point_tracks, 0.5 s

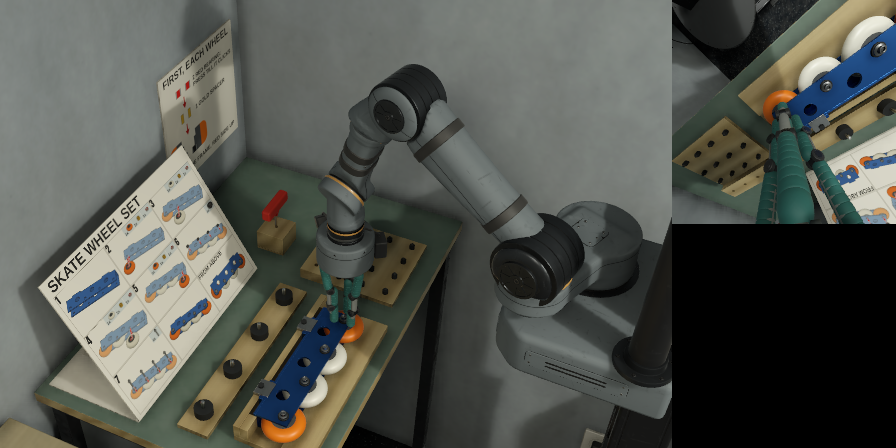R 15 166 1697, -1 76 65, -34 61 -71, 21. Base. Camera 1304, 1 -75 -66
0: (343.9, 265.7, 1.618)
1: (346.9, 305.4, 1.711)
2: (339.4, 320.7, 1.682)
base: (0.000, 0.000, 0.000)

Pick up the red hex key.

0: (342.7, 255.4, 1.609)
1: (348.3, 290.4, 1.714)
2: (335.4, 317.1, 1.662)
